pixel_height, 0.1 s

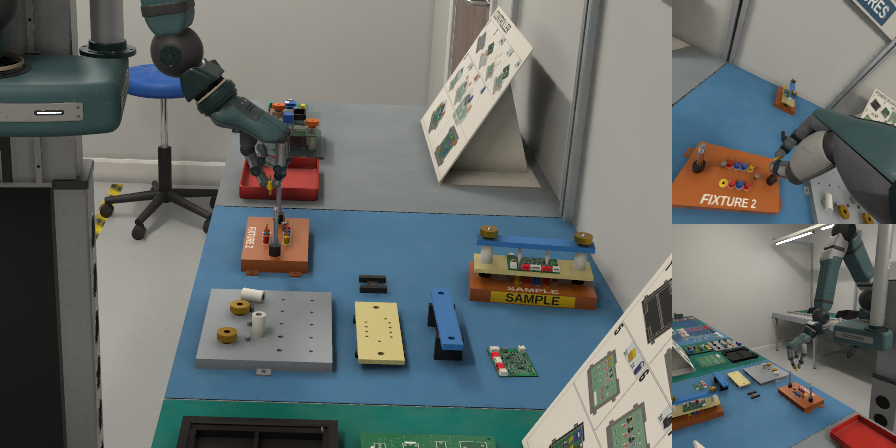R -76 550 1599, 13 98 16, 93 -7 -35, 0, tips 15 36 124, 16 55 125, 7 45 63. Base. Camera 679, 1 36 93, 100 -4 0

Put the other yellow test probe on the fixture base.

R267187100501490500501t501510497i502490496m500499500
